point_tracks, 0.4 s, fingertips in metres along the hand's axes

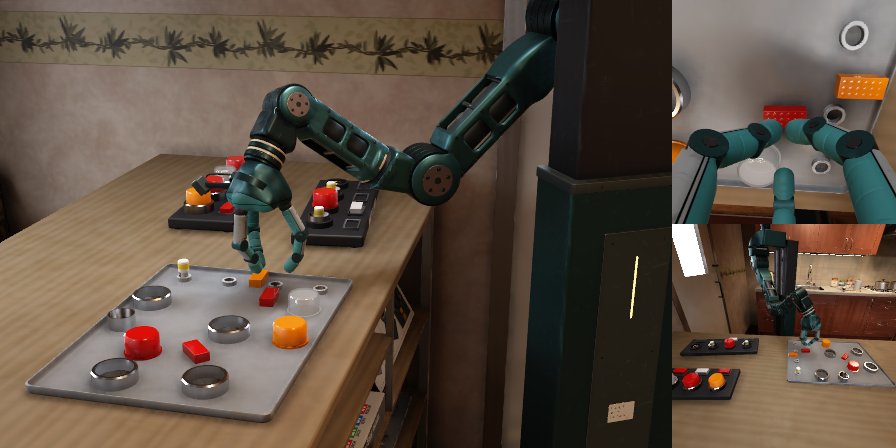R -115 59 1406, 1 95 31, 63 -25 74, 26, tips 0 -10 152, 9 5 152, -37 21 152. Base. Camera 1405, -1 -95 -31
0: (258.0, 186.3, 1.369)
1: (250.4, 265.0, 1.389)
2: (270.6, 256.8, 1.423)
3 thumb: (0.000, -0.010, 0.152)
4 index: (0.009, 0.005, 0.152)
5 middle: (-0.037, 0.021, 0.152)
base: (0.000, 0.000, 0.000)

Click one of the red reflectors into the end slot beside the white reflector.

0: (254.3, 207.5, 1.381)
1: (246.9, 285.2, 1.402)
2: (266.9, 276.6, 1.435)
